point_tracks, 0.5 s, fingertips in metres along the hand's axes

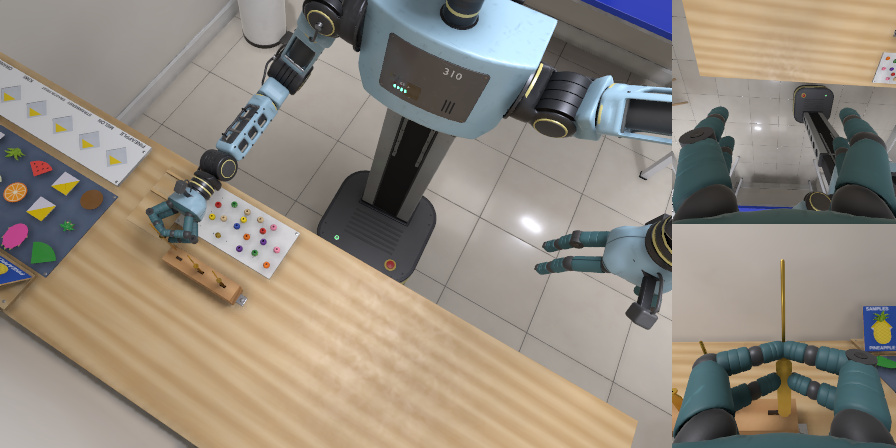R -392 37 957, -51 80 -30, -86 -49 14, 0, tips 19 -5 108, 19 5 108, -19 11 109, -19 -11 109. L 353 75 587, -6 37 93, -88 -45 12, 112, tips 19 66 131, 19 -66 131, -19 -66 131, -19 66 131. Base. Camera 1078, 6 -37 -93
0: (192.2, 197.4, 0.994)
1: (162.9, 241.9, 0.956)
2: (155.8, 237.4, 0.958)
3 thumb: (0.019, -0.005, 0.108)
4 index: (0.019, 0.005, 0.108)
5 middle: (-0.019, 0.011, 0.109)
6 ring: (-0.019, -0.011, 0.109)
10: (659.7, 250.8, 0.475)
11: (547.4, 255.7, 0.595)
12: (639.4, 300.7, 0.579)
13 thumb: (0.019, 0.066, 0.131)
14 index: (0.019, -0.066, 0.131)
15 middle: (-0.019, -0.066, 0.131)
16 ring: (-0.019, 0.066, 0.131)
base: (0.000, 0.000, 0.000)

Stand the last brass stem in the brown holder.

0: (191.6, 200.2, 0.999)
1: (161.7, 243.8, 0.955)
2: (154.5, 239.3, 0.958)
3 thumb: (0.019, -0.002, 0.106)
4 index: (0.019, 0.000, 0.105)
5 middle: (-0.019, 0.000, 0.100)
6 ring: (-0.019, -0.001, 0.102)
10: (659.9, 250.9, 0.476)
11: (547.5, 255.7, 0.595)
12: (639.5, 300.7, 0.579)
